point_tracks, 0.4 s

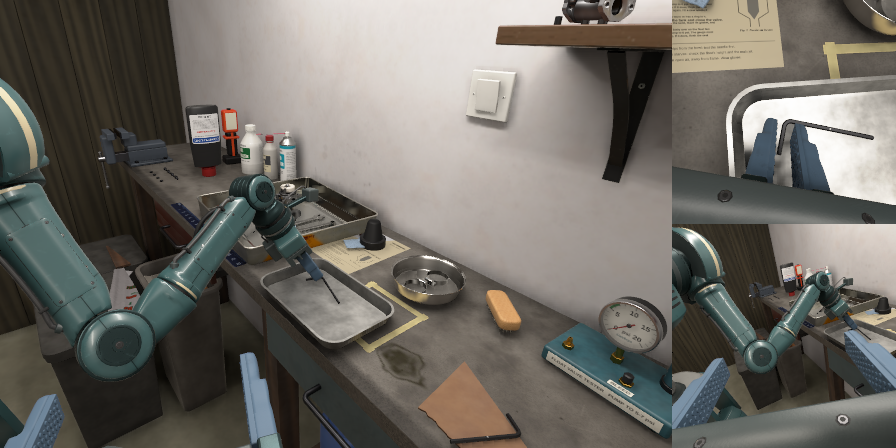R -117 111 252, -30 -34 89, 95 -13 28, 110. L -44 93 782, 48 70 53, 36 40 -85, 15. Camera 445, 3 -91 -42
0: (118.1, 634.2, 0.145)
1: (35.6, 423.1, 0.234)
2: (255.4, 372.8, 0.270)
10: (279.9, 227.9, 0.718)
11: (315.8, 274.2, 0.767)
12: (310.4, 265.6, 0.796)

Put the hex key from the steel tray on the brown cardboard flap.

0: (117.8, 634.0, 0.145)
1: (35.5, 422.9, 0.234)
2: (255.3, 372.6, 0.270)
10: (279.7, 232.0, 0.721)
11: (315.5, 277.8, 0.770)
12: (310.1, 269.1, 0.799)
